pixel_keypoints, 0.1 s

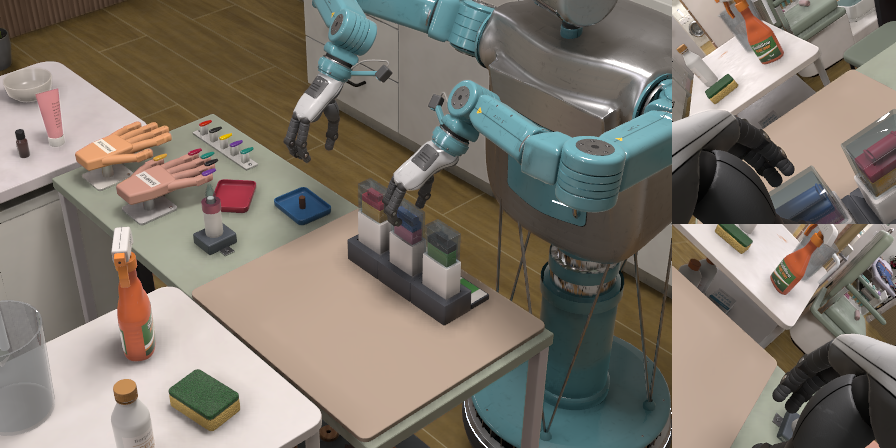R -35 -137 2051, 3 82 57, -78 38 -50, 41, tips 15 19 124, 21 74 125, 4 74 125. L 125 -26 1954, -8 71 70, 77 -40 49, 45, tips 15 -17 125, 21 -77 125, 4 -77 125. Base. Camera 1279, -3 -82 -57

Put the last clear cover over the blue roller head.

R477301500494378501466397499t500500500i500499500m500500500 L577370493586440493553466489t500508500i500493500m500493500 B500500500
